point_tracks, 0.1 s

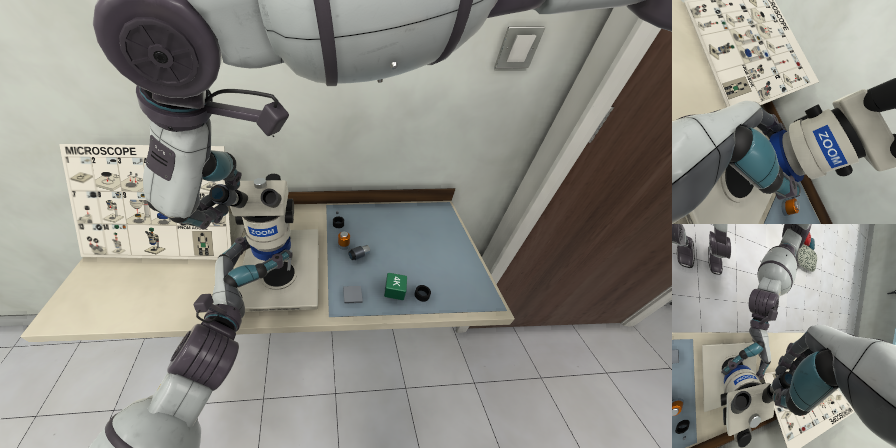R -179 -46 448, 5 4 100, -62 78 0, 22, tips 22 35 153, 34 78 154, 9 79 154. L -150 55 651, 68 -48 55, 72 34 -61, 86, tips 20 -12 156, 34 -114 157, 9 -121 155. Base. Head -3 43. Camera 1351, 0 -73 -68
0: (173.4, 178.4, 0.329)
1: (228.9, 182.8, 0.448)
2: (211.9, 204.0, 0.448)
3: (0.022, 0.035, 0.153)
4: (0.034, 0.078, 0.154)
5: (0.009, 0.079, 0.154)
10: (221.2, 278.3, 0.585)
11: (283.2, 256.7, 0.619)
12: (256.1, 238.6, 0.683)
13: (0.020, -0.012, 0.156)
14: (0.034, -0.114, 0.157)
15: (0.009, -0.121, 0.155)
base: (0.000, 0.000, 0.000)
head: (-0.052, 0.747)

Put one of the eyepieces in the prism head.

0: (176.4, 178.2, 0.331)
1: (227.5, 186.1, 0.451)
2: (216.3, 199.9, 0.451)
3: (0.023, 0.051, 0.149)
4: (0.033, 0.070, 0.152)
5: (0.009, 0.071, 0.151)
10: (221.3, 278.4, 0.585)
11: (281.1, 255.4, 0.623)
12: (257.9, 239.9, 0.678)
13: (0.022, -0.020, 0.156)
14: (0.033, -0.105, 0.158)
15: (0.009, -0.120, 0.155)
